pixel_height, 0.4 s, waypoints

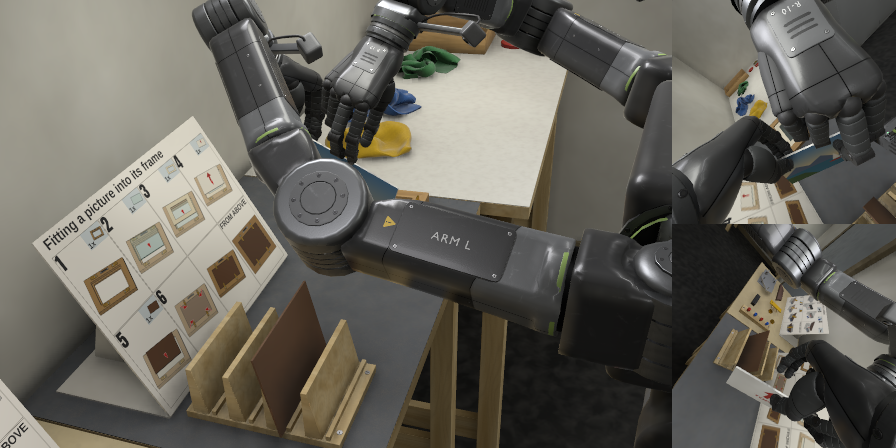R 2 432 935, -21 97 13, -54 0 -84, 32, tips 15 23 124, 24 71 125, 6 70 125, -10 40 66, -22 39 60. L -72 443 984, 0 100 0, -54 0 -84, 0, tips 15 -41 124, 23 -54 126, 6 -54 125, -10 -43 56, -22 -42 51. Base. Camera 754, -3 51 86, 100 6 0

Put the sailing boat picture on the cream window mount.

R356153307500499506490t500505500i500495500m500496500r500500500l500500500 L303139311t502483493i498510496m499507496r500500500l500500500 B500500500
